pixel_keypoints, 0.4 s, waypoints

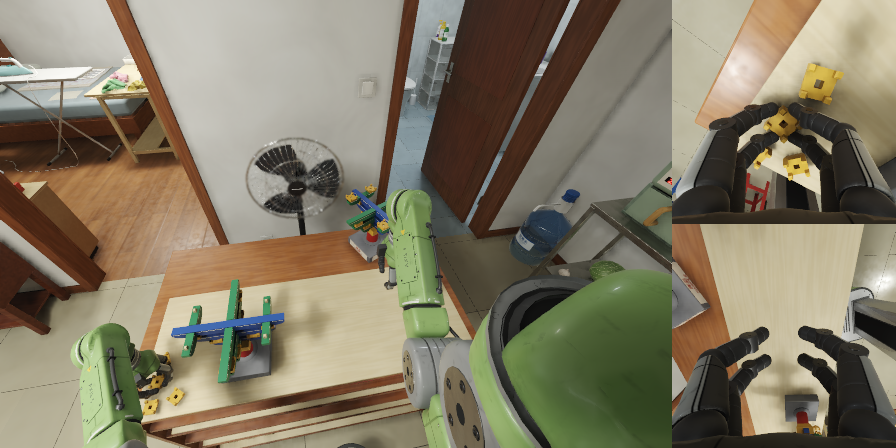R 154 145 752, -1 71 70, 16 69 -70, 32, tips 19 -24 147, 18 24 147, -18 24 147, -18 -24 147. L -498 438 746, 0 71 70, 70 -50 51, 10, tips 19 12 146, 18 -14 146, -18 -12 146, -18 12 146. Base. Head -25 45. Camera 1682, 0 -71 -70

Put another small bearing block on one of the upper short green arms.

R561534500t500500500i500500500m500500500r500499500 L292699447320719450312727457t500496498i500507498m500508497r500493497 B500500500 E500500
